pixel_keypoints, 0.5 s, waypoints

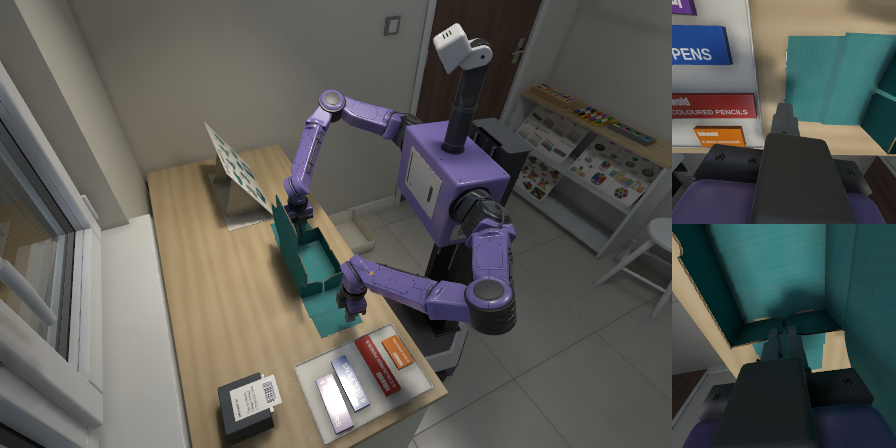R -135 29 1323, -3 73 68, -91 26 -32, 13. L 42 279 1078, -6 74 67, -27 -66 70, 0. Base. Camera 1746, 2 -73 -69

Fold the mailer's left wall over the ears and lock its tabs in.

R461475504469509505457514503 L511616496508646497511654498 B500500500
